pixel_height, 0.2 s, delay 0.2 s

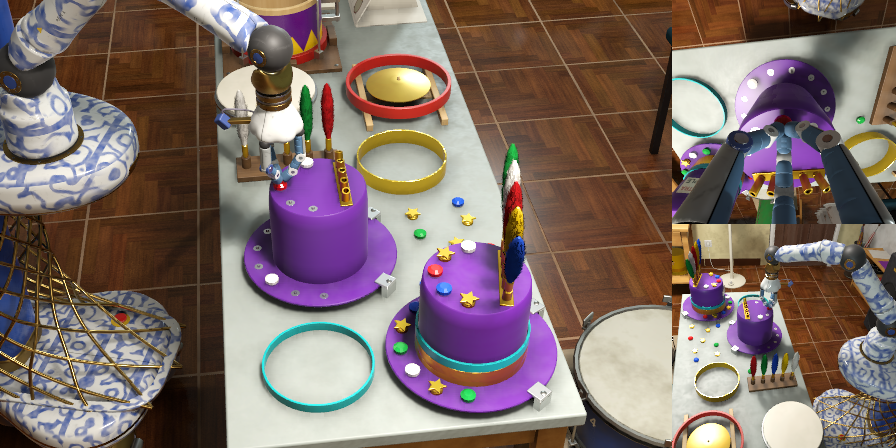R -123 1046 1408, 0 100 0, 48 -1 88, 0, tips 0 -7 148, 8 5 147, -7 4 148. Base. Camera 1260, -1 64 77, 100 2 0

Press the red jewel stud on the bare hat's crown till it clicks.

R279180198500500500499t500508496i491495496m510494494
